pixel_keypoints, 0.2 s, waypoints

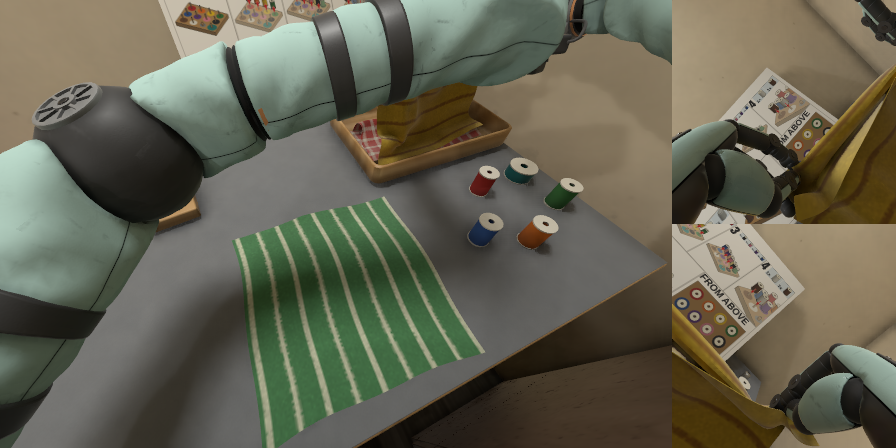R 251 -291 441, -18 20 96, -36 -93 12, 0, tips 9 52 97, 17 33 101, 4 61 105. L 95 -217 379, -10 18 98, 21 97 -15, 0, tips 18 -46 99, 24 -52 105, 4 -29 99. Base. Head 0 28. Camera 316, 0 -60 -80

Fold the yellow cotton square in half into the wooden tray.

R701148545640260535635246534t509519486i497483488m500490497 L592166560558292544554275542t500481486i492520490m501503498 B500500500
